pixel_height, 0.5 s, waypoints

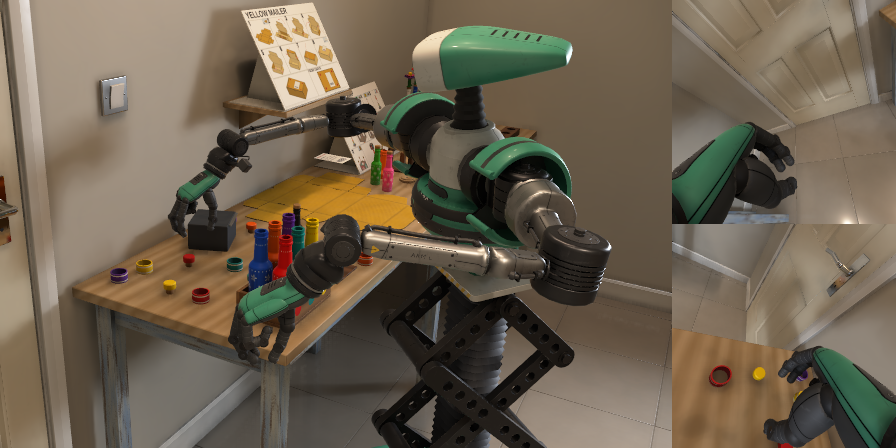R -300 673 1653, 1 100 0, -84 1 -55, 57, tips 15 11 124, 24 82 125, 6 83 125, -10 40 66, -22 39 59. L -77 579 948, -1 100 0, 100 1 -5, 13, tips 15 -33 124, 24 -61 125, 6 -61 125, -10 -40 66, -21 -40 59. Base. Camera 822, 2 36 93, 100 -5 0

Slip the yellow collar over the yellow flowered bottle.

R143251053500564501499t500500500i500500500m500500500r500500500l500500499 L263353242t500501500m500500500r500500500l500500500 B500500500
